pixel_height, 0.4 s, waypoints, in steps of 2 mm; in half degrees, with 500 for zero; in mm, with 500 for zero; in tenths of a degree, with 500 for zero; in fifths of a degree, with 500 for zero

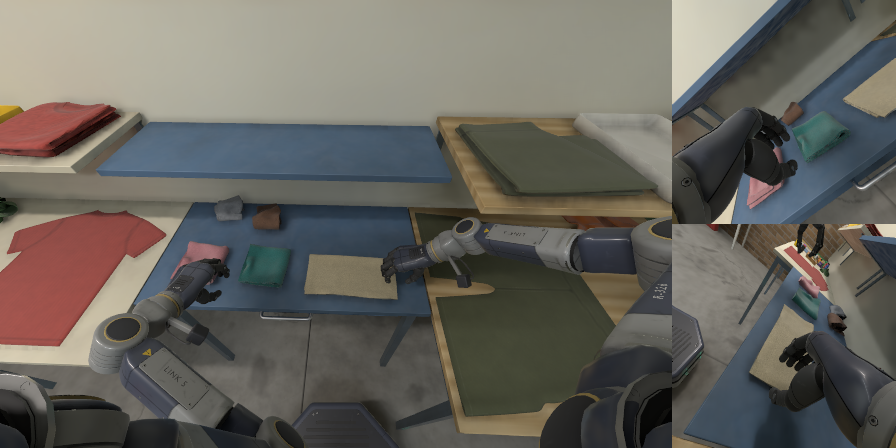R 181 644 360, -11 99 1, -99 -11 7, 43, tips 15 18 124, 21 76 125, 4 76 125, -13 76 122, -28 78 109. L -288 559 301, 8 92 39, -19 40 -90, 30, tips 15 -24 124, 21 -70 125, 4 -69 125, -12 -70 121, -27 -71 109. Base. Head 0 48. Camera 1502, 0 75 67, 100 0 0

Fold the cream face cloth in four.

R398278429500500500499t500500500l500500500 L219282471500500500499t500501500i500499500m500499500l500500500 B512502503 E500501
